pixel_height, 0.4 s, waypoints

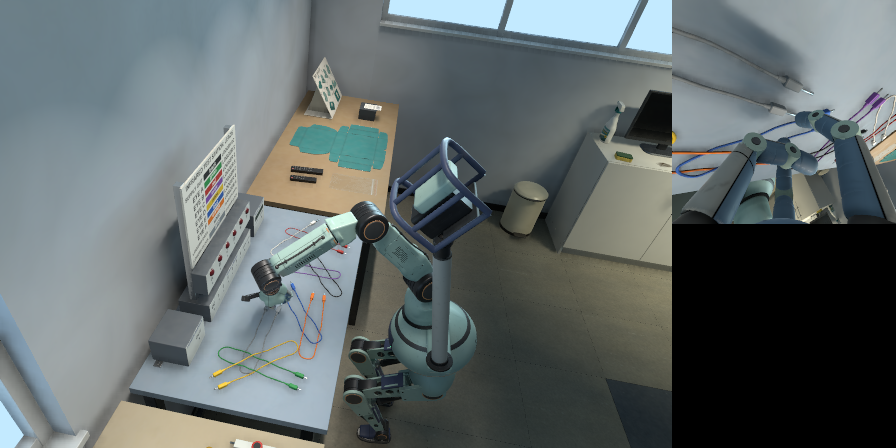R -92 1178 1051, 10 91 40, 19 -41 89, 33, tips 0 26 107, 20 12 147, -20 12 147. Base. Camera 1236, 6 61 79, 100 -10 0

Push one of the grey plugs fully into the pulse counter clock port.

R276302055500500500499t500500500i500500500m500500500 B500500500
